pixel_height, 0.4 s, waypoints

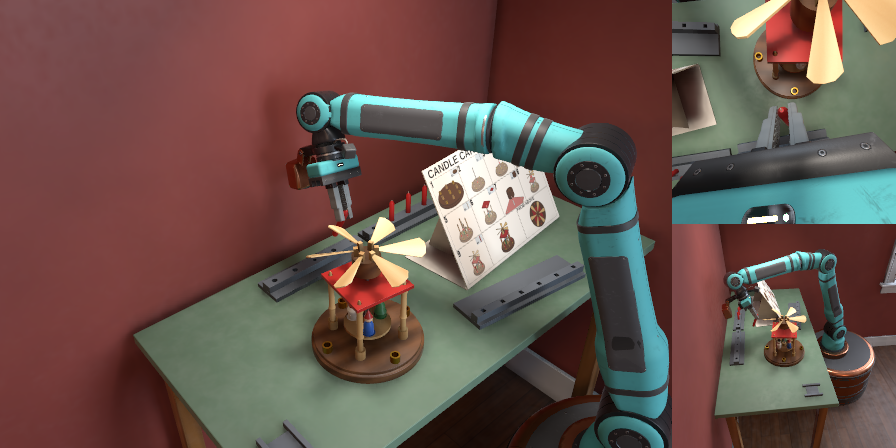R -11 735 1129, 18 89 -42, -73 -17 -66, 13. Camera 961, -2 56 83, 100 4 0

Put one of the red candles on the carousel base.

R340262145472557466497
